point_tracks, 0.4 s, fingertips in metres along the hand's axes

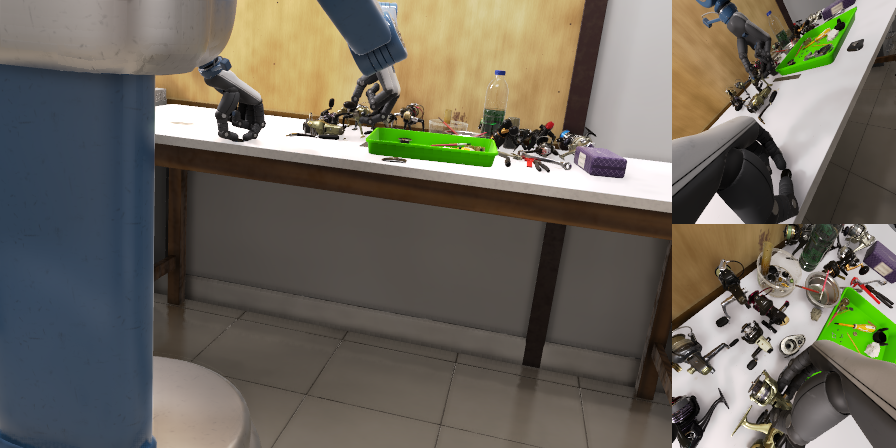R 70 -328 1944, -64 70 33, 74 67 2, 23, tips 21 43 176, 33 88 178, 8 88 177, -15 61 79, -31 59 72. L -252 -215 1735, -9 96 27, -71 13 -69, 4, tips 24 -47 155, 26 -84 156, 9 -62 97, -14 -57 87, -30 -57 78. Camera 1040, 8 -96 -28
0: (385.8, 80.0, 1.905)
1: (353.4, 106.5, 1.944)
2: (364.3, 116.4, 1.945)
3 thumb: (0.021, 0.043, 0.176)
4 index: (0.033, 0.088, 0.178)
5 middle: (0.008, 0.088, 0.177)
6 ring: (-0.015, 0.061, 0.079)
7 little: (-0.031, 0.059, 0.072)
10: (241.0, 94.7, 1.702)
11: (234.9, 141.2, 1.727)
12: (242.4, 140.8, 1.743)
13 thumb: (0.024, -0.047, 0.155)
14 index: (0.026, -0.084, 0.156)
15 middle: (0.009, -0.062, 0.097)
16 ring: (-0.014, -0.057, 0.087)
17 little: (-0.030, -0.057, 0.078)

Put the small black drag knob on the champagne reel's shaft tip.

0: (386.2, 78.4, 1.904)
1: (355.7, 106.8, 1.943)
2: (362.8, 113.2, 1.944)
3 thumb: (0.024, 0.077, 0.164)
4 index: (0.030, 0.069, 0.171)
5 middle: (0.007, 0.070, 0.170)
6 ring: (-0.014, 0.060, 0.079)
7 little: (-0.030, 0.059, 0.072)
10: (240.9, 93.6, 1.701)
11: (235.4, 140.1, 1.727)
12: (241.7, 139.8, 1.741)
13 thumb: (0.025, -0.052, 0.153)
14 index: (0.026, -0.079, 0.155)
15 middle: (0.009, -0.063, 0.092)
16 ring: (-0.015, -0.058, 0.082)
17 little: (-0.030, -0.059, 0.074)
